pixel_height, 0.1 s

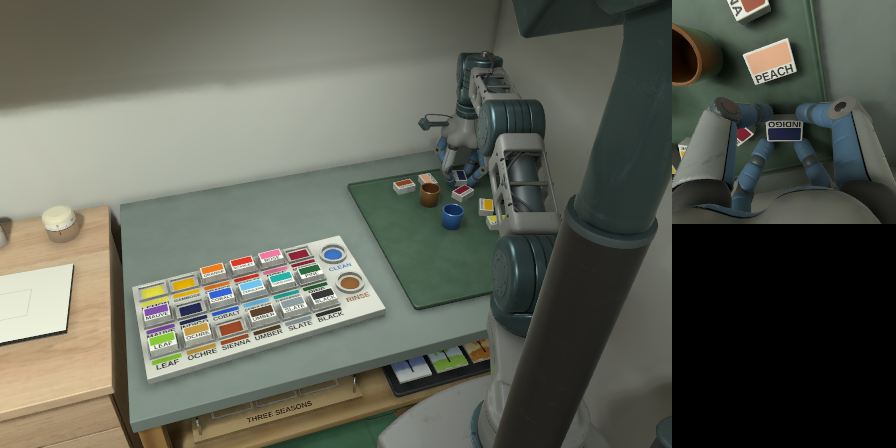R 295 747 1148, 1 100 0, 70 -1 71, 44, tips 0 -31 158, 33 0 157, 0 32 158, -32 0 158. Base. Camera 774, 0 62 79, 100 0 0

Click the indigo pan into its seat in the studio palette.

R459171033500500500483t500514494i482500492m500481493r520500491 B500500500
